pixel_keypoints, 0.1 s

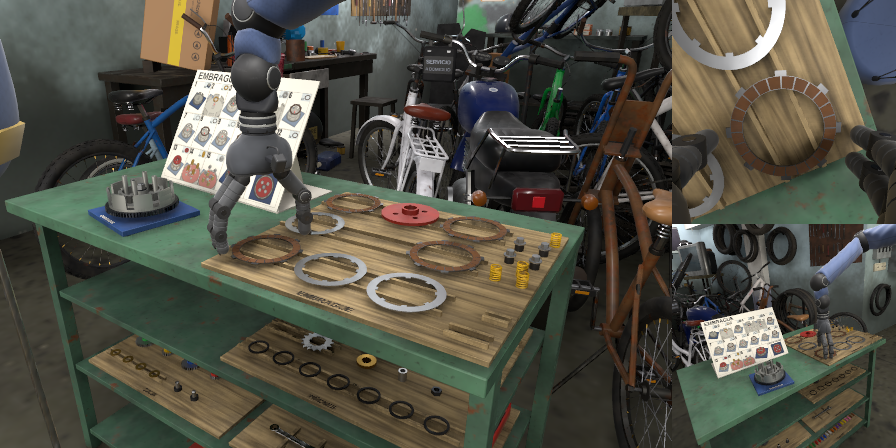R -127 14 923, -1 93 37, -89 17 -43, 134, tips 0 -79 177, 15 77 178, -15 77 178. Base. Camera 403, 0 -93 -37

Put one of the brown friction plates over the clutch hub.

R424426505466512504386536506t500500500i500500501m500500500
